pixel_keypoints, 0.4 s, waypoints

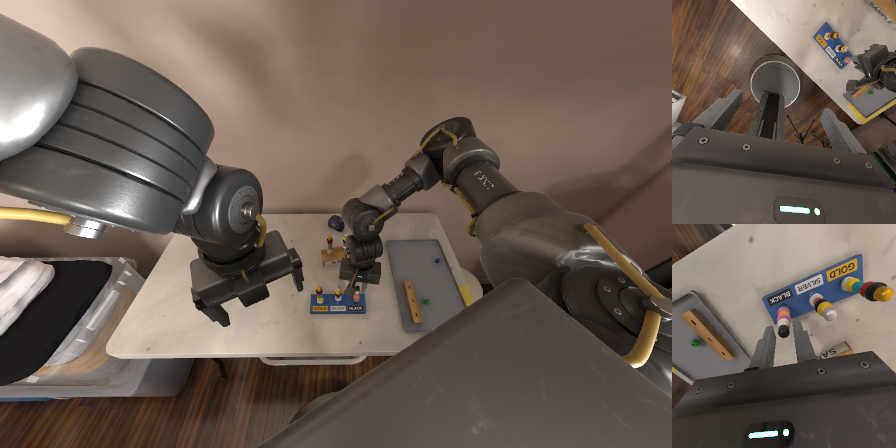R 67 196 706, 0 68 73, -99 -12 11, 25. L -117 121 365, 0 68 73, 88 -35 32, 110. Base. Camera 779, 0 -68 -73

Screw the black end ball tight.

R524561499524594501517592498 L403547500 B500500500
